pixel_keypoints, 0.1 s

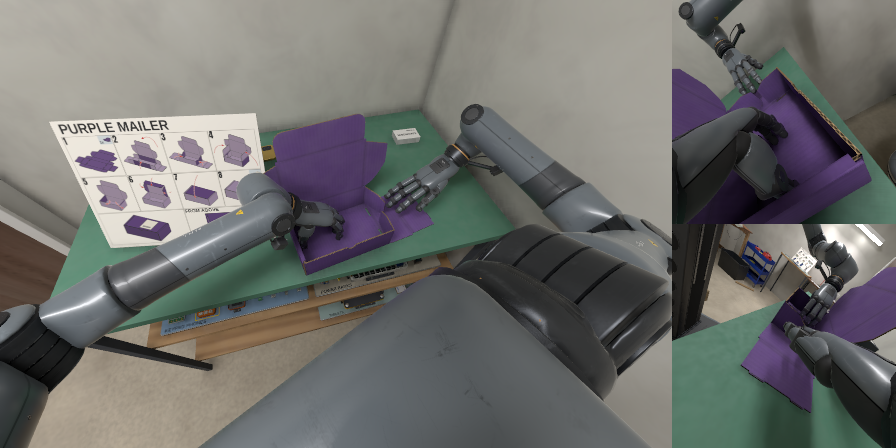R 241 -59 698, -10 62 78, -91 26 -32, 28, tips 58 103 74, 33 142 97, 6 153 101, -22 144 97. L -38 37 634, 0 57 82, -92 32 -22, 72, tips 17 -2 124, 28 -91 125, 6 -91 124, -17 -92 121. Base. Head -35 55. Camera 559, 0 -57 -82

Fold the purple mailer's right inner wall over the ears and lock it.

R601418502590465502577471502t500500500i500500500m500501500r500500500 L481482518465534513502515517t500499500i500500500m500498500r500500500 B500500500
